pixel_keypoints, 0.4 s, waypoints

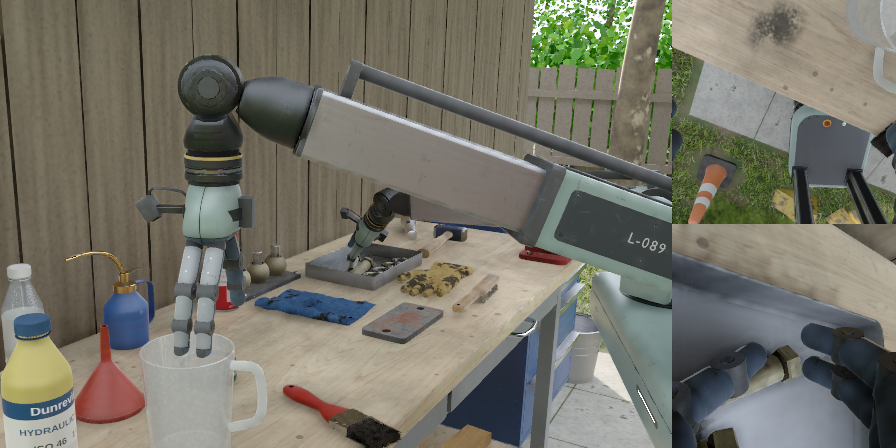R 44 69 1878, -33 50 80, 37 -71 60, 22, tips 0 -20 145, 12 19 147, -12 19 146. L -129 99 790, -2 97 23, 17 -22 96, 126, tips 0 75 145, 12 -74 147, -12 -74 147. Camera 540, 2 -97 -23

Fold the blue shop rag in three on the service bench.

R536495497515541496522519499t500499500i500500500m500500500 L379473500
